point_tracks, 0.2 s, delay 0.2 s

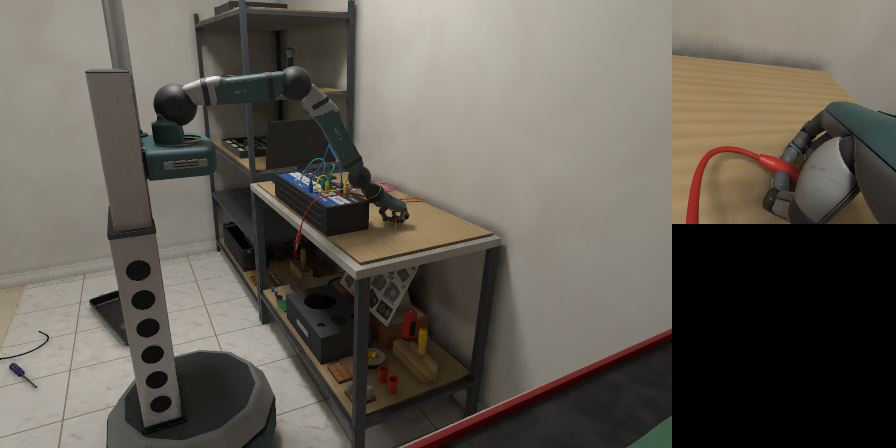R 209 -5 1572, 9 72 69, 97 8 -21, 3, tips 17 34 106, 18 58 108, 7 45 64. Base. Camera 1339, 0 -94 -35
0: (393.8, 195.8, 1.490)
1: (390.6, 221.3, 1.575)
2: (396.9, 221.8, 1.570)
3: (0.017, 0.034, 0.106)
4: (0.018, 0.058, 0.108)
5: (0.007, 0.045, 0.064)
base: (0.000, 0.000, 0.000)

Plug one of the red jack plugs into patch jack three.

0: (392.3, 198.0, 1.487)
1: (390.8, 223.1, 1.573)
2: (396.5, 223.4, 1.568)
3: (0.018, 0.041, 0.103)
4: (0.019, 0.051, 0.104)
5: (0.007, 0.045, 0.063)
base: (0.000, 0.000, 0.002)
